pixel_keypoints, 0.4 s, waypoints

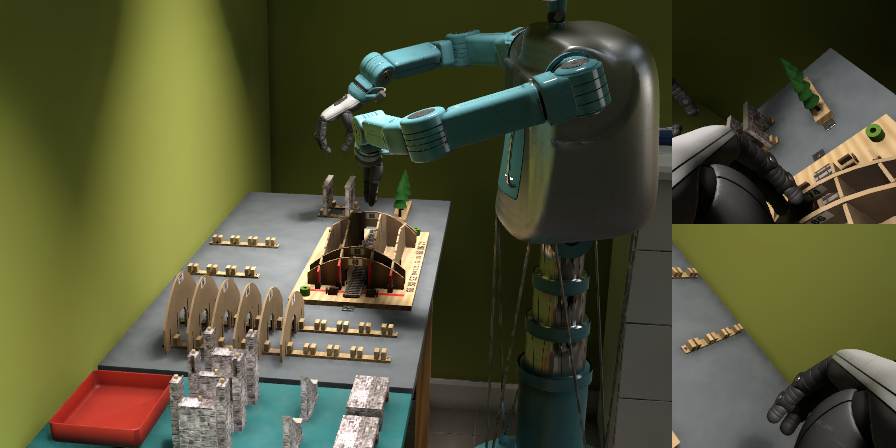R 0 -191 2578, 0 95 31, -100 1 -3, 26, tips 15 27 124, 24 67 126, 7 67 126. L 84 -60 2414, -2 95 31, 4 32 -95, 16, tips 15 -31 124, 24 -62 126, 6 -63 125. Base. Camera 817, 0 -95 -31

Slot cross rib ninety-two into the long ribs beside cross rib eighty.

R499316500509386500488386500t500500500i500500500m500500500 L517403435518483439512477435t500499500i500500499m500501500
